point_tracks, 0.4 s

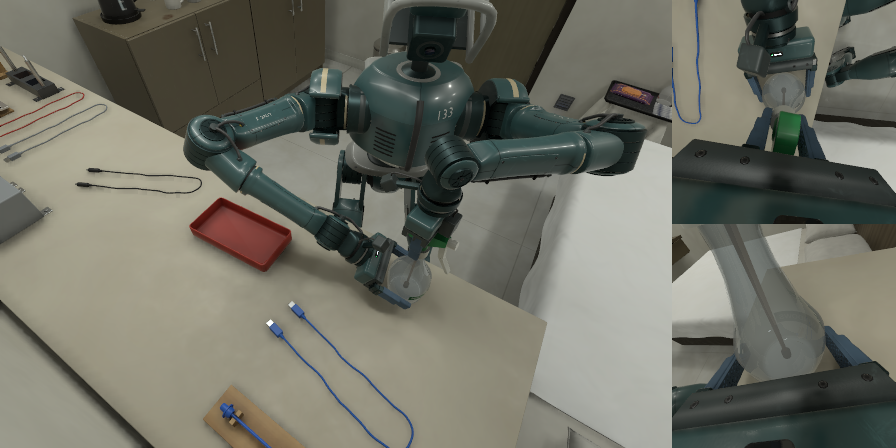R 162 130 763, 82 53 21, -33 73 -60, 101. L 162 43 660, -3 63 78, 63 -59 50, 33. Base. Camera 704, 3 -63 -77
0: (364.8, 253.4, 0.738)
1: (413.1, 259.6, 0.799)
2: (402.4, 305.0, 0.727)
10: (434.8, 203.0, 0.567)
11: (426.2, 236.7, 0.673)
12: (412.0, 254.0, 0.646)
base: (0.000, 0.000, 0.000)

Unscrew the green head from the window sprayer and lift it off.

10: (434.9, 202.8, 0.567)
11: (424.3, 244.7, 0.661)
12: (414.1, 245.7, 0.659)
